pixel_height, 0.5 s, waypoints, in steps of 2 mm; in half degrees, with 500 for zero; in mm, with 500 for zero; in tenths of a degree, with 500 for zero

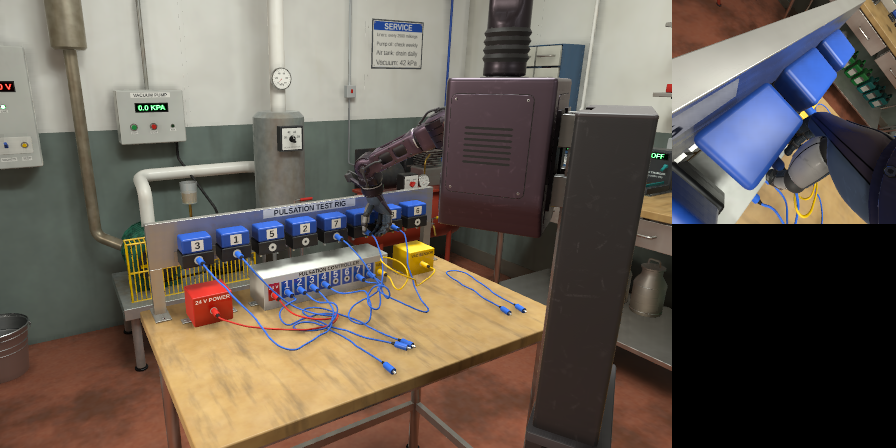R 104 430 1382, -31 93 -22, 76 38 52, 29, tips 13 19 104, 18 60 105, 3 60 105, -11 60 102, -23 61 92. Base. Camera 1414, 0 28 96, 100 0 0

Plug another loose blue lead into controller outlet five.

R380226503501515498499t500500500i500500500m499500500r500500500l500500500 B500500500
